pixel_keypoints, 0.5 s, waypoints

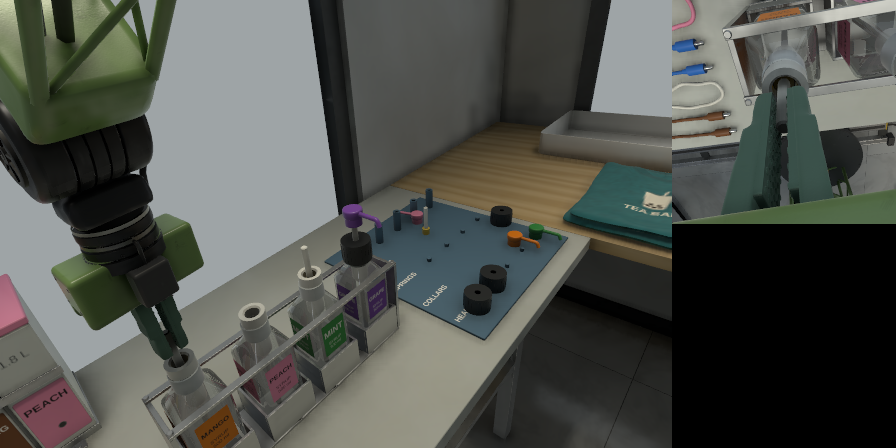R -174 137 425, 13 86 49, 63 -45 63, 7. Base. Camera 500, -13 -86 -49

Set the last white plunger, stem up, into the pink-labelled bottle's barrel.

R296554501321709489355671512 B500500500
